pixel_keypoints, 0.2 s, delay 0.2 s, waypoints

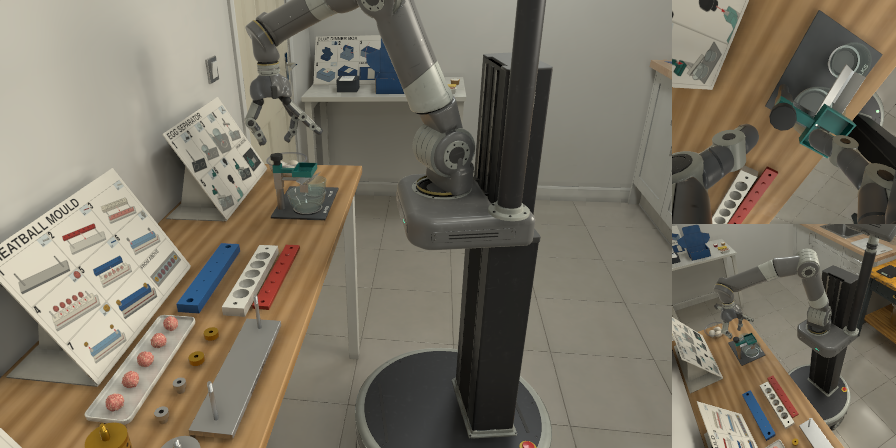R -173 -249 1534, 4 89 45, 96 -17 24, 50, tips 0 -38 176, 30 121 160, 0 35 178, -30 121 160. Base. Camera 1556, -5 -89 -45

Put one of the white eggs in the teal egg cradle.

R434304499424369499451363500t500491503i500500500m500509502r500500500 B500500500
